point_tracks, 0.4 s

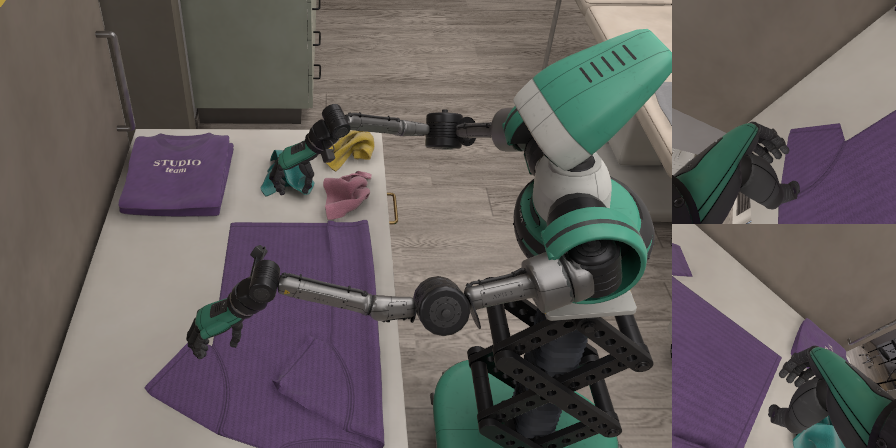R -106 -87 1881, -1 74 67, -100 0 -1, 42, tips 15 19 124, 21 75 125, 4 75 125, -12 76 122, -27 77 109. L -236 238 1518, -1 74 68, 100 0 1, 42, tips 15 -18 124, 21 -75 125, 4 -75 125, -13 -76 122, -28 -77 109. Base. Camera 2139, 1 -74 -67
0: (291.3, 149.4, 1.800)
1: (305.0, 188.1, 1.881)
2: (280.4, 188.0, 1.881)
3: (0.015, 0.019, 0.124)
4: (0.021, 0.075, 0.125)
5: (0.004, 0.075, 0.125)
6: (-0.012, 0.076, 0.122)
7: (-0.027, 0.077, 0.109)
10: (211.8, 301.3, 1.437)
11: (233.3, 340.9, 1.518)
12: (202.7, 341.0, 1.517)
13: (0.015, -0.018, 0.124)
14: (0.021, -0.075, 0.125)
15: (0.004, -0.075, 0.125)
16: (-0.013, -0.076, 0.122)
17: (-0.028, -0.077, 0.109)
base: (0.000, 0.000, 0.000)

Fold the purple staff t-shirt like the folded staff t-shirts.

0: (290.8, 149.7, 1.801)
1: (304.6, 188.3, 1.882)
2: (279.9, 188.3, 1.881)
5: (0.004, 0.076, 0.125)
7: (-0.027, 0.078, 0.109)
10: (211.2, 301.6, 1.437)
11: (232.8, 341.2, 1.518)
12: (202.1, 341.3, 1.518)
13: (0.015, -0.019, 0.124)
17: (-0.028, -0.078, 0.109)
base: (0.036, 0.000, 0.000)
